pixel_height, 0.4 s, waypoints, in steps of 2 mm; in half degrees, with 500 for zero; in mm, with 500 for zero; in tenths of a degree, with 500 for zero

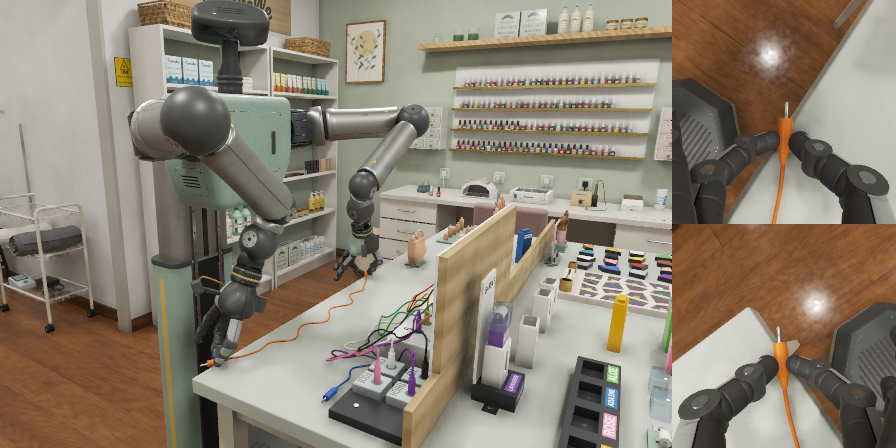R -225 456 823, -32 91 -28, -46 11 88, 5, tips 0 -13 145, 23 86 140, 0 9 146, -23 87 140. L 95 456 1342, 11 91 41, 99 -10 -3, 6, tips 0 13 145, 23 -90 139, 0 -11 146, -23 -88 140. Base. Camera 1323, 0 23 97, 100 -1 0

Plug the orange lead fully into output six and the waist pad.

R217359428476504513495t500503499i500501500m500495498r500500500 L364274428522496485494t500497499i500497497m500505498r500500500 B500500500
